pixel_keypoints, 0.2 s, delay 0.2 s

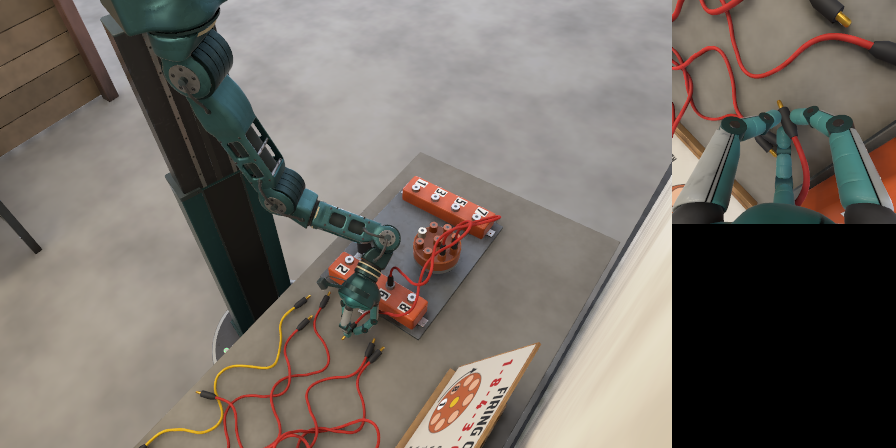R 38 258 1261, -17 86 49, 55 -33 77, 12, tips 0 -13 153, 15 9 151, -11 7 150. Base. Camera 1180, -8 -64 -77

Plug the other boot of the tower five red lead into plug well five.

R524597499513658502517652495t500509495i480489487m518490488 B500500500
